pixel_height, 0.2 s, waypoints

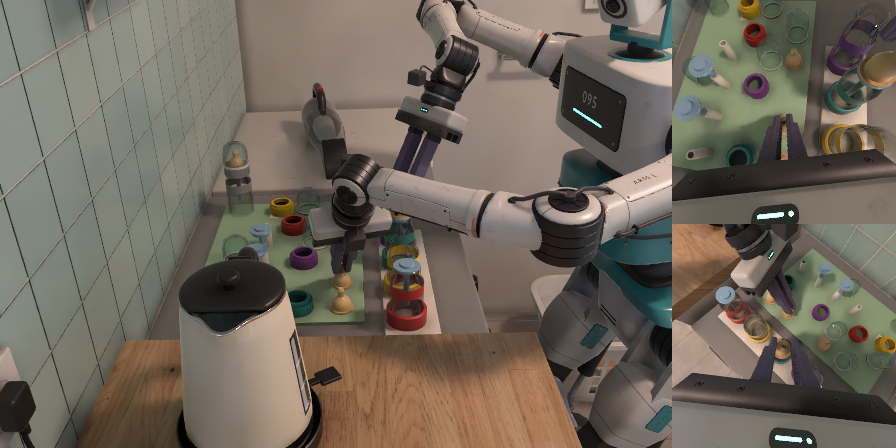R 96 520 1092, -41 87 -29, -57 0 82, 26. L -16 629 1023, -12 86 49, 97 0 24, 8. Base. Camera 679, -2 47 88, 100 4 0

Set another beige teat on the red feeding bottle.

R398182176500500500500 L340263050500500500497
